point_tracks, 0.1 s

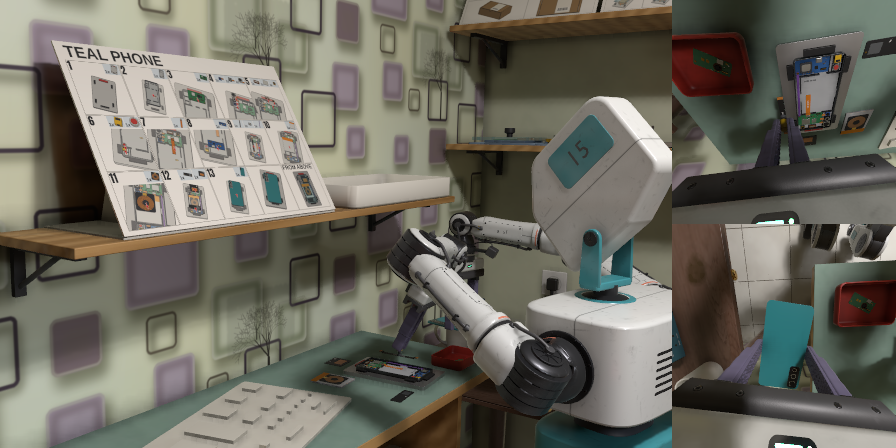R 324 256 1865, -1 99 12, -74 7 -67, 78. L 151 279 1671, -39 85 34, -51 11 -85, 12. Base. Camera 541, 1 -99 -13
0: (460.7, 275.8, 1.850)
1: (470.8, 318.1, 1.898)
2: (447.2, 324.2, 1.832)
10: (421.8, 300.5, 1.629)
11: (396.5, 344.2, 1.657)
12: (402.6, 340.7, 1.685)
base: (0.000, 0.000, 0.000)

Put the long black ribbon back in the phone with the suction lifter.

0: (460.7, 275.8, 1.850)
1: (469.7, 318.3, 1.894)
2: (448.3, 323.9, 1.835)
10: (421.2, 301.4, 1.589)
11: (396.7, 345.8, 1.621)
12: (400.5, 343.6, 1.638)
